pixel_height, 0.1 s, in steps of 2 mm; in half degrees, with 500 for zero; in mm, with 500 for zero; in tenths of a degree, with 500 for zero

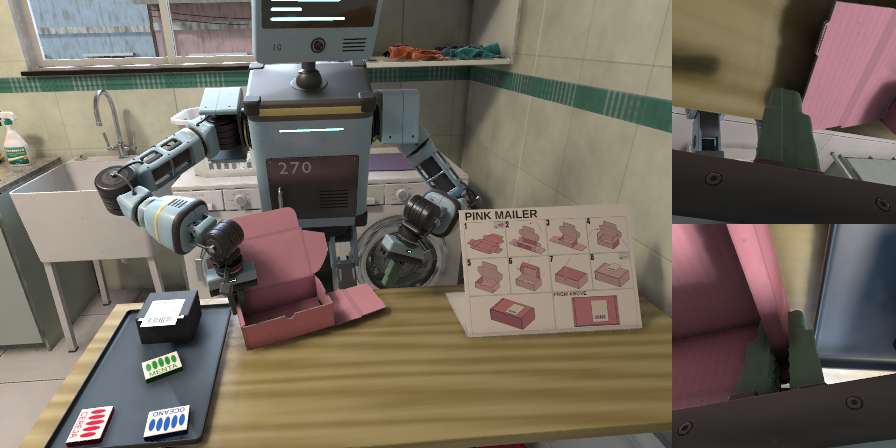R -256 617 890, 1 99 15, -94 7 -34, 9. L 125 603 981, -40 91 -8, -86 -40 -31, 0. Base. Camera 1440, -1 40 91, 100 2 0

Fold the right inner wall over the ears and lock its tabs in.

R237308410502501495497 L386286409500499500501 B500500500
